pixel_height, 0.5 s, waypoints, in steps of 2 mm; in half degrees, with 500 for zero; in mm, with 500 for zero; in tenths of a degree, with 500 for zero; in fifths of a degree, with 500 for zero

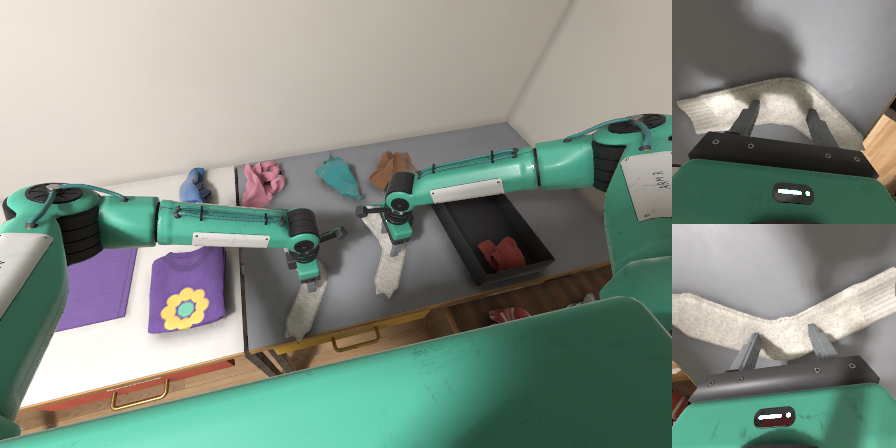R 152 697 443, 0 100 0, -23 0 97, 70. L -71 697 338, 0 100 0, 24 0 -97, 70. Base. Head -12 54. Camera 1511, 0 81 59, 100 0 0

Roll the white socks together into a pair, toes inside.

R371247406500500500500 L294289406500500500500 B500500500
